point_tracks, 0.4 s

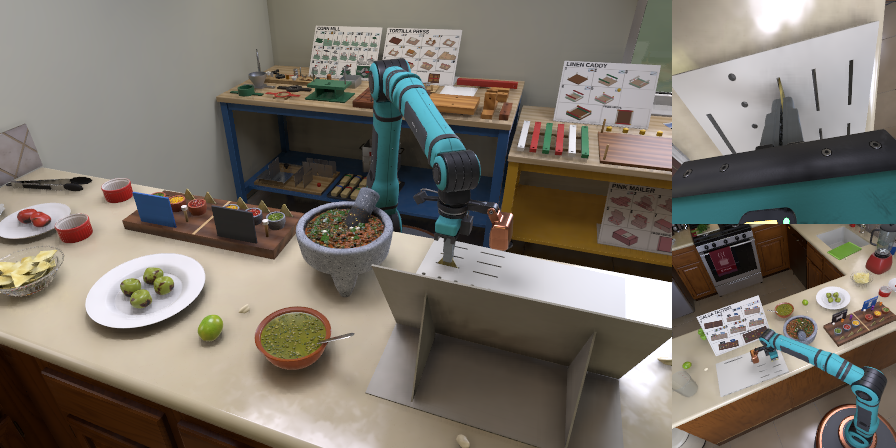R 268 75 1156, 5 84 53, 45 -50 74, 1. Base. Camera 738, -5 -84 -54
0: (451.5, 211.5, 1.092)
1: (446.1, 257.1, 1.149)
2: (448.6, 252.3, 1.164)
base: (0.000, 0.000, 0.000)

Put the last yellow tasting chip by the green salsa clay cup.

0: (451.5, 204.4, 1.084)
1: (446.2, 250.5, 1.141)
2: (448.5, 246.0, 1.155)
